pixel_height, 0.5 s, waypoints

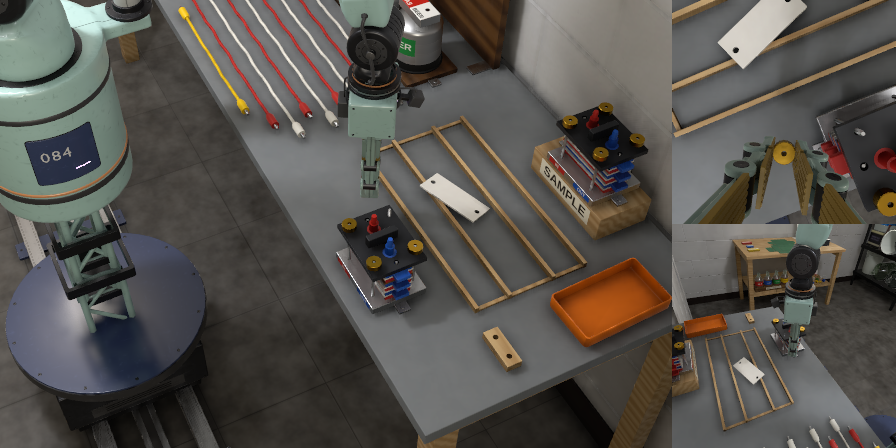R 53 1322 1259, -1 100 0, -7 0 -100, 24. Base. Camera 1428, -1 75 66, 100 1 0

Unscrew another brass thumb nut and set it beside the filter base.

R369207030501537498491 B500500500
